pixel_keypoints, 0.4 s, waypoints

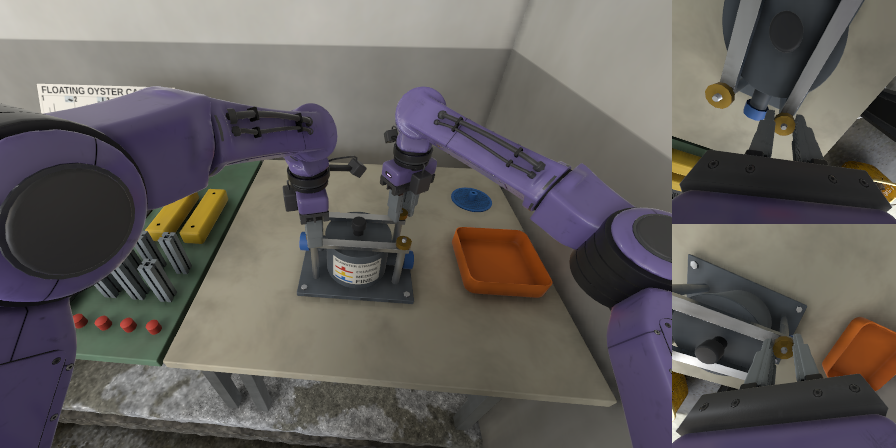R 138 -26 638, 0 74 67, 88 -32 35, 27. L -44 21 588, 1 74 68, 20 66 -72, 27. Base. Camera 555, 0 -74 -68

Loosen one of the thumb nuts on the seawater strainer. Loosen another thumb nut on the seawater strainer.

R573407502552485501576475502 L473439501478531492476499509 B500500500
